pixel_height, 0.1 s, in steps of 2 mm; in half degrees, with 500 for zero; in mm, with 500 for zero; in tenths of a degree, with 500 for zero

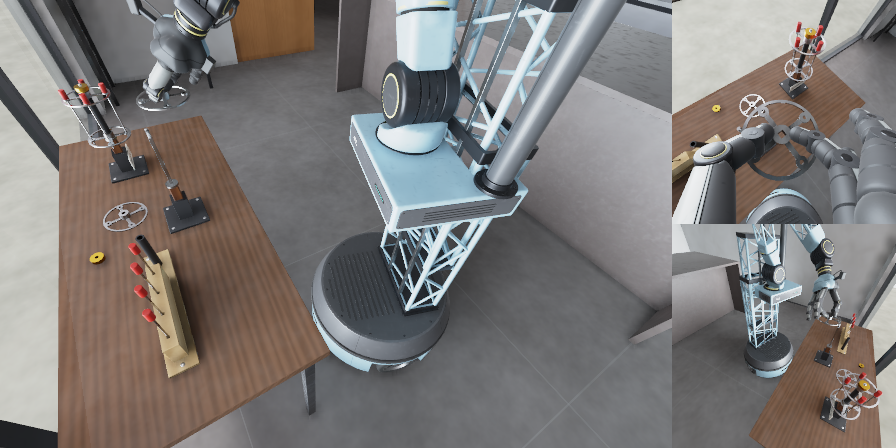R -378 333 687, -63 76 17, 19 -6 98, 20, tips 0 -25 176, 30 94 176, 0 18 176, -30 95 176. Base. Camera 1422, 4 75 66, 100 -5 0

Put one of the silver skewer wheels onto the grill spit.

R154099542499498500485t500514495i500500500m500475488r500500500 B500500500
